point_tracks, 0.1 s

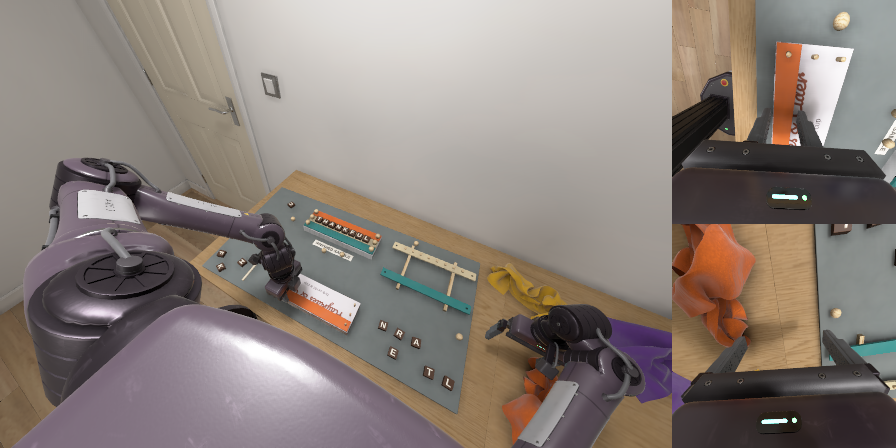R 465 324 606, 0 64 77, -83 -42 36, 110. L -147 216 738, 0 64 77, 46 -68 57, 37. Base. Head 34 50. Camera 1576, 0 -64 -77
0: (545.1, 334.7, 0.514)
1: (541.9, 363.2, 0.583)
2: (486.7, 332.5, 0.629)
10: (282.0, 273.1, 0.646)
11: (293.6, 283.6, 0.754)
12: (283.3, 298.8, 0.722)
base: (0.000, 0.000, 0.000)
head: (0.586, 0.873)

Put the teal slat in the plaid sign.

0: (545.1, 334.9, 0.514)
1: (541.9, 363.4, 0.583)
2: (486.7, 332.6, 0.629)
10: (280.1, 267.4, 0.620)
11: (293.0, 277.9, 0.731)
12: (280.3, 296.2, 0.692)
